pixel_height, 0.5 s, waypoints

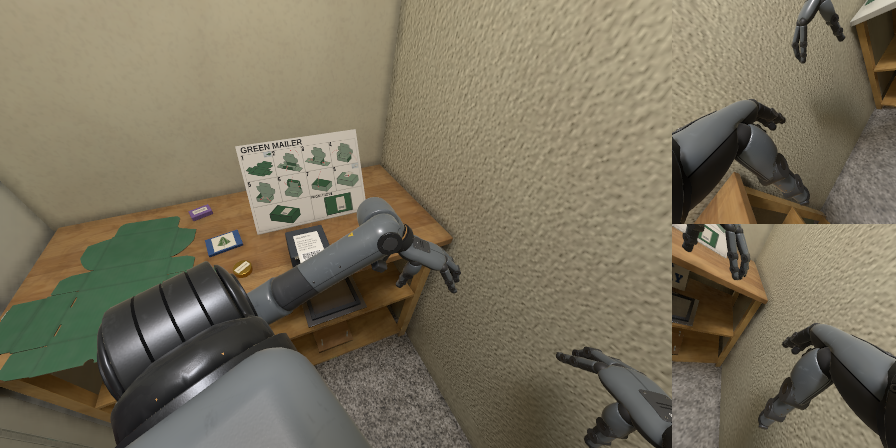R 411 501 115, 5 98 18, 25 -18 95, 96, tips 17 -13 122, 29 106 123, 6 107 125, -18 107 121. L 210 506 342, 16 99 -3, -98 16 14, 96, tips 17 13 122, 29 -106 123, 6 -107 125, -18 -107 121. Base. Head 50 42. Camera 626, 0 68 74, 100 0 0

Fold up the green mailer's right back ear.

R581397128502500499500t500500500i500500500m500500500r500500500 L424283123501500499500 B379500500
